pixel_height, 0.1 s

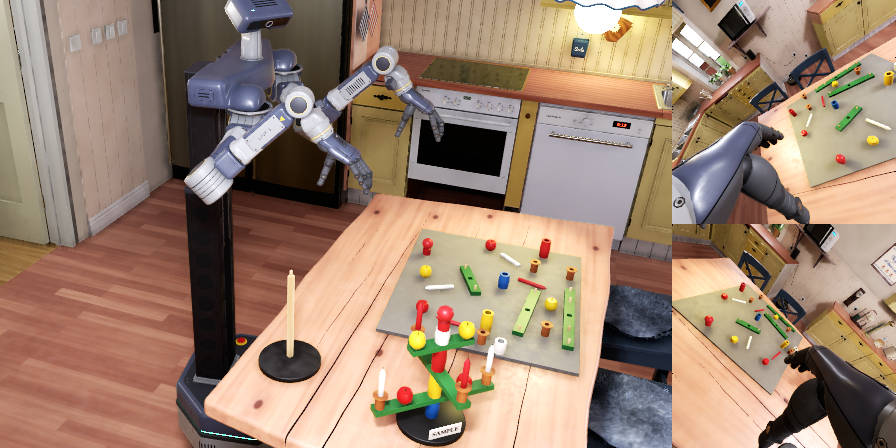R 50 718 1592, 0 100 0, 99 0 -16, 96, tips 15 -12 123, 21 106 124, 4 106 125, -13 107 122, -28 104 102. L 269 698 1911, 0 100 0, -99 0 16, 96, tips 15 12 123, 21 -106 124, 4 -106 125, -13 -107 122, -28 -104 102. Base. Camera 1063, 2 46 89, 100 -4 0

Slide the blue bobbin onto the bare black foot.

R342183346500500500500 L417134366500500500500 B541526475
